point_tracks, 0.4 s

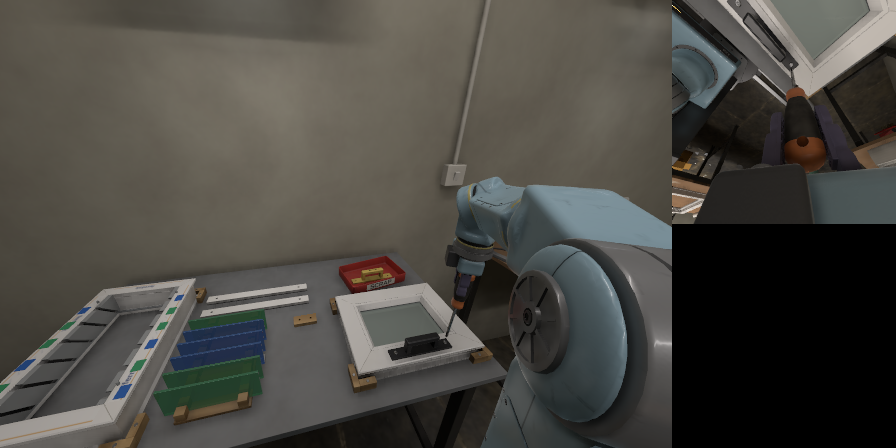R 272 141 487, 0 92 40, 32 -38 87, 31. Camera 558, 0 -92 -40
0: (473.9, 238.7, 0.439)
1: (462.4, 295.4, 0.465)
2: (458.4, 280.6, 0.509)

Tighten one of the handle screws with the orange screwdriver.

0: (472.1, 244.5, 0.444)
1: (459.6, 295.4, 0.484)
2: (458.2, 289.4, 0.501)
